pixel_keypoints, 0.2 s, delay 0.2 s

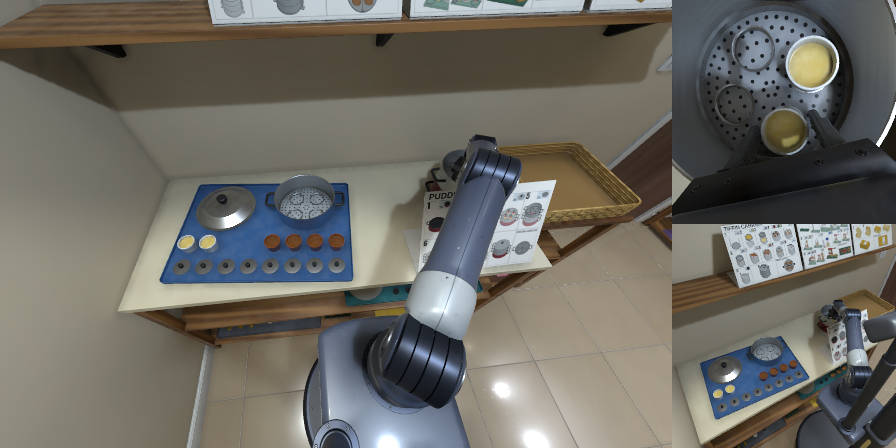R 496 -152 972, 21 38 90, 69 59 -41, 70. Base. Head -6 54. Camera 1593, 0 -58 -81

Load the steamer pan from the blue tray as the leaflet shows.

R642392437620414446642432444 B500500500 E500500
